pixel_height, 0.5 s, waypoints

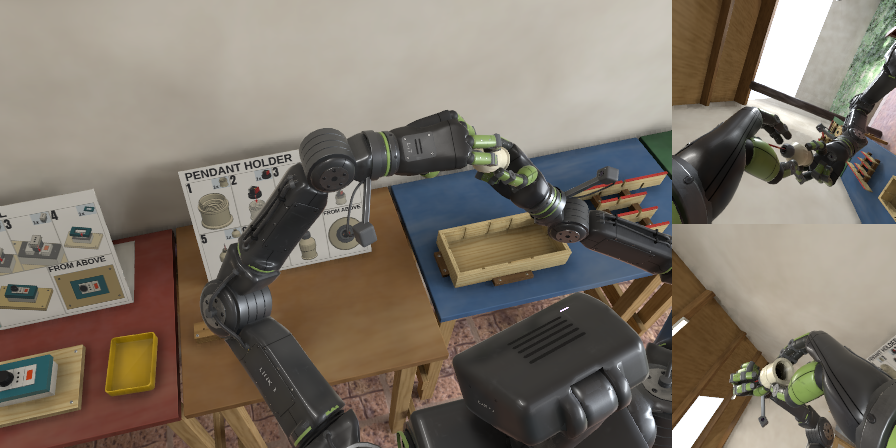R 214 597 559, -64 -61 -46, -43 -21 88, 28, tips 16 24 124, 24 68 125, 6 66 125, -10 43 55, -22 42 51. L 172 555 524, 63 61 48, -77 60 24, 33, tips 15 -22 125, 25 -69 125, 6 -70 124, -10 -42 58, -22 -41 53. Base. Camera 1137, -4 80 60, 100 4 0

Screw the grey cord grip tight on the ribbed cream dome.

R491160539532530523484t503519495i498486496m500494498r500500500l501499501 L473158582489490492501t500499500i499498500m500499501r500501507l500501505 B500500500
